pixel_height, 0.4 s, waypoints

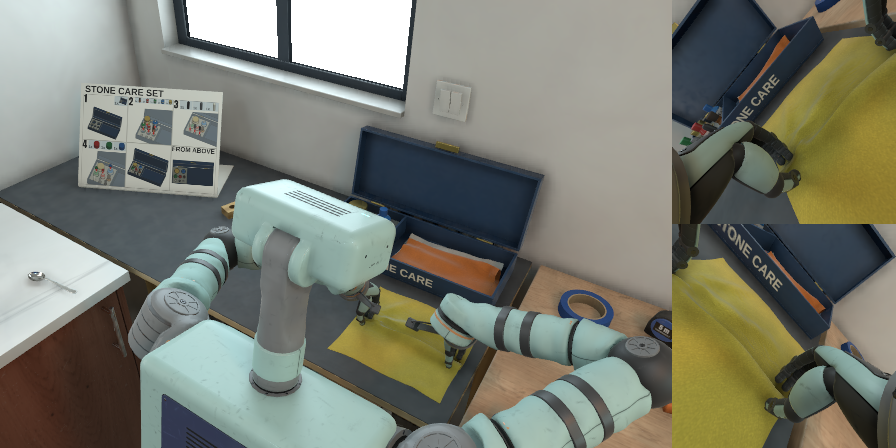R 259 834 728, -5 100 -7, 53 9 84, 20, tips 13 23 104, 18 57 105, 3 55 105. L 88 834 835, -4 100 -7, -54 -8 -84, 16, tips 13 -28 103, 17 -55 104, 4 -58 105. Base. Camera 849, 2 57 82, 100 -3 0

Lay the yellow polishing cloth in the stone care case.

R452357014503500498480t501512497i499492498m500495499 L365316015502500498491t501491497i500509498m500507499 B500499500
